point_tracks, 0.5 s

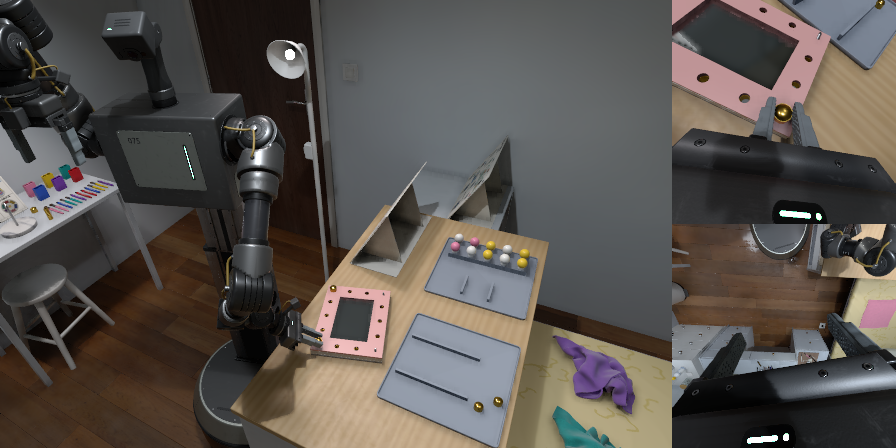R -565 -134 855, 6 81 59, 98 7 -20, 110. L -55 354 1309, 82 43 38, 8 58 -81, 23. Base. Camera 1100, -6 -81 -59
0: (22.9, 97.2, 0.784)
1: (25.3, 154.7, 0.868)
2: (80.1, 157.4, 0.842)
10: (283.2, 325.4, 1.263)
11: (317.4, 344.3, 1.292)
12: (316.8, 333.2, 1.326)
base: (0.000, 0.000, 0.000)

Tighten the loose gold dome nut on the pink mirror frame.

0: (23.1, 97.4, 0.784)
1: (25.5, 155.0, 0.867)
2: (80.3, 157.7, 0.841)
10: (283.3, 326.0, 1.264)
11: (317.6, 346.3, 1.289)
12: (316.8, 332.3, 1.332)
